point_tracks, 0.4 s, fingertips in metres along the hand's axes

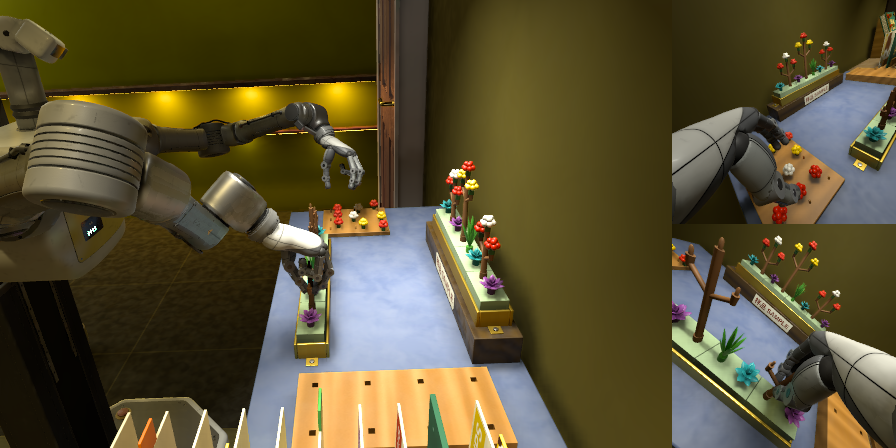R -51 119 920, 12 91 40, 99 -15 5, 3, tips 17 42 134, 25 62 135, 8 60 135, -11 46 60. L 11 -114 1375, -5 100 0, -91 -5 42, 62, tips 12 -12 134, 25 -89 136, 7 -90 135, -11 -44 71. Base. Camera 586, -5 -91 -42
0: (299.7, 228.5, 0.872)
1: (302.9, 285.6, 0.920)
2: (314.6, 283.8, 0.921)
3 thumb: (0.017, 0.042, 0.134)
4 index: (0.025, 0.062, 0.135)
5 middle: (0.008, 0.060, 0.135)
6 ring: (-0.011, 0.046, 0.060)
10: (340.7, 141.7, 1.375)
11: (325.9, 183.2, 1.393)
12: (351.8, 183.5, 1.358)
13 thumb: (0.012, -0.012, 0.134)
14 index: (0.025, -0.089, 0.136)
15 middle: (0.007, -0.090, 0.135)
16 ring: (-0.011, -0.044, 0.071)
base: (0.000, 0.000, 0.000)

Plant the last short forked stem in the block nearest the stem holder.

0: (299.6, 229.9, 0.872)
1: (301.7, 287.0, 0.920)
2: (315.2, 285.0, 0.922)
3 thumb: (0.017, 0.039, 0.134)
4 index: (0.025, 0.063, 0.135)
5 middle: (0.007, 0.061, 0.135)
10: (340.7, 141.6, 1.375)
11: (326.0, 183.1, 1.392)
12: (351.9, 183.4, 1.358)
13 thumb: (0.013, -0.012, 0.134)
